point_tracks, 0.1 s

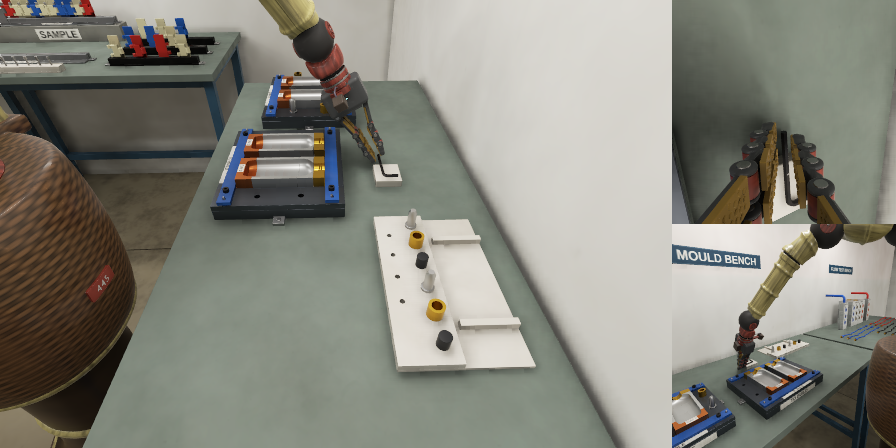R 93 -180 859, 50 68 54, 87 -39 -31, 13. Camera 481, -1 -74 -67
0: (349.9, 106.3, 0.794)
1: (367.4, 151.8, 0.864)
2: (379.7, 145.6, 0.854)

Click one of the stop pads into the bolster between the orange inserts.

0: (350.3, 96.8, 0.780)
1: (368.2, 143.7, 0.850)
2: (380.5, 137.4, 0.840)
